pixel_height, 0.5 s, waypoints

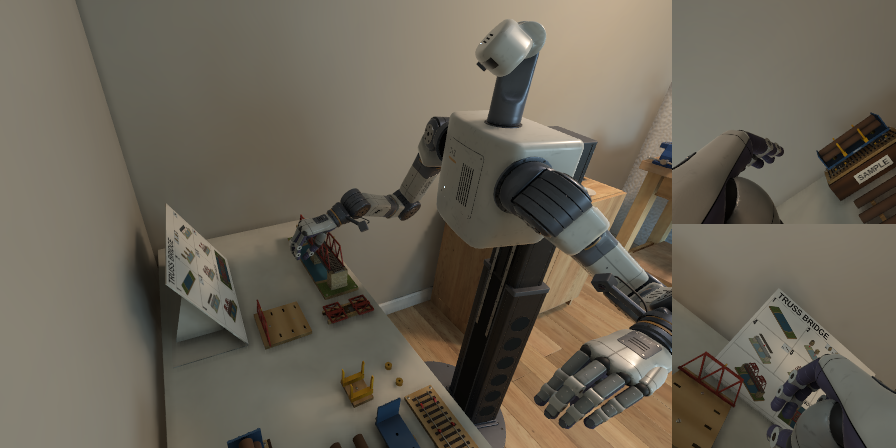R -96 610 853, -42 89 -18, -80 -46 -40, 12, tips 15 33 124, 23 60 125, 6 61 125, -10 40 66, -22 39 59. L 313 450 290, -52 82 -24, 74 58 34, 96, tips 15 12 123, 21 -106 124, 4 -106 125, -13 -107 122, -28 -104 102. Base. Camera 778, 0 51 86, 100 -1 0

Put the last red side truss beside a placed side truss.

R259299118520502450501t500501500i500500500m499499500r500500500l500500500 L562402328 B500500500
